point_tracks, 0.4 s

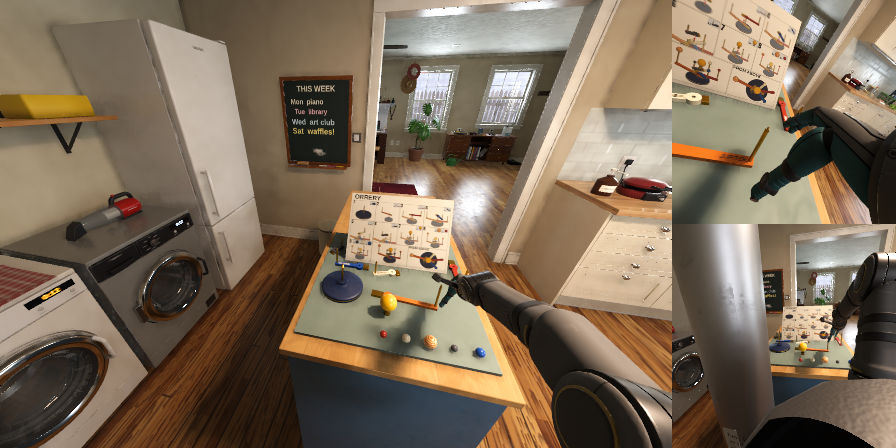R 342 211 681, -17 68 71, 67 -45 59, 81, tips 13 -10 103, 20 89 104, 5 90 105. Base. Head 17 29. Camera 1495, 0 -88 -48
0: (471.2, 271.6, 0.596)
1: (441.0, 303.4, 0.652)
2: (453.4, 282.3, 0.711)
3: (0.013, -0.010, 0.103)
4: (0.020, 0.089, 0.104)
5: (0.005, 0.090, 0.105)
base: (0.000, 0.000, 0.000)
head: (0.304, 0.502)

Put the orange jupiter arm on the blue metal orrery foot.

0: (470.9, 271.5, 0.597)
1: (440.8, 303.2, 0.653)
2: (453.1, 282.2, 0.712)
base: (0.062, 0.005, 0.088)
